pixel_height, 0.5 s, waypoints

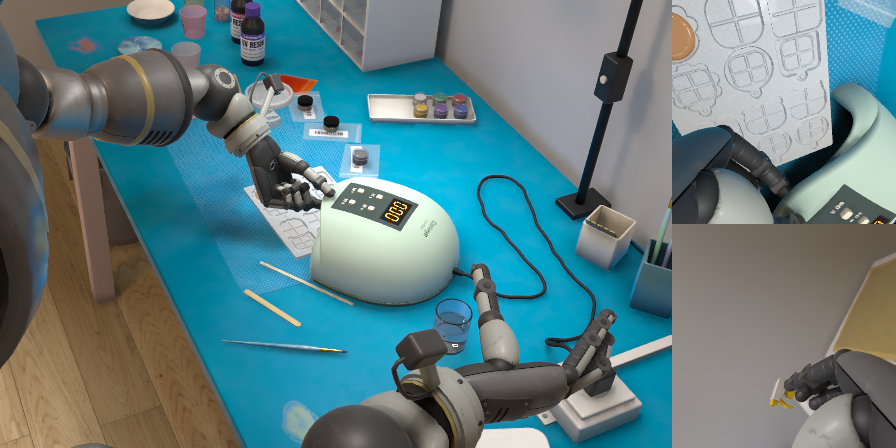R 181 485 501, 26 -12 96, 94 24 -23, 81, tips 13 -10 103, 18 89 104, 3 90 105, -11 90 102, -24 88 86. L 31 755 958, 85 0 -52, 0 -100 1, 0, tips 12 -32 103, 15 -53 105, 5 -38 53, -9 -36 47, -18 -35 43. Camera 824, 4 64 77, 100 -6 0

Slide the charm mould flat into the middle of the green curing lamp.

R541299340 L327195070500500500513t501513501i500489500m500501504r500500501l500501501
